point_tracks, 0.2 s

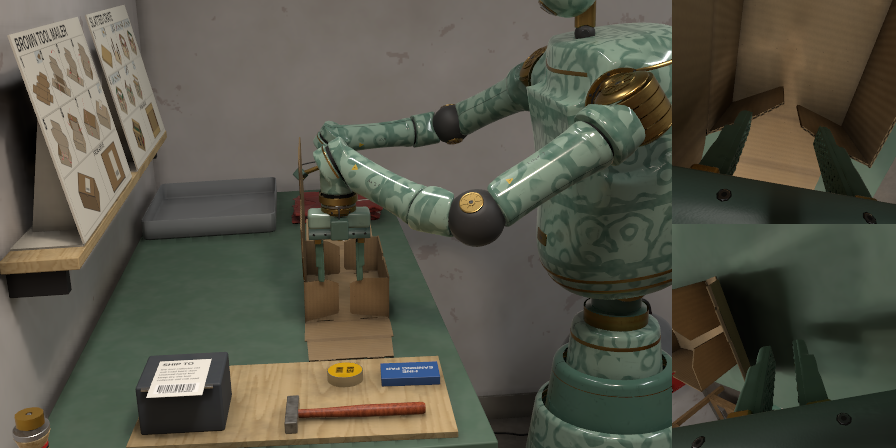R 3 -3 2084, 5 94 -34, 1 34 94, 18. L 8 91 1674, 3 96 28, 100 -3 1, 59. Base. Camera 641, -5 -96 -28
0: (333.8, 173.2, 2.125)
1: (336.5, 218.7, 2.066)
2: (336.6, 224.4, 2.102)
10: (337.6, 209.7, 1.640)
11: (360.8, 271.8, 1.674)
12: (318.1, 273.3, 1.673)
base: (0.000, 0.000, 0.000)

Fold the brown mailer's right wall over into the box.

0: (333.6, 185.7, 2.115)
1: (336.4, 229.1, 2.046)
2: (336.5, 236.1, 2.081)
10: (338.0, 217.5, 1.642)
11: (362.6, 278.9, 1.676)
12: (319.6, 281.2, 1.675)
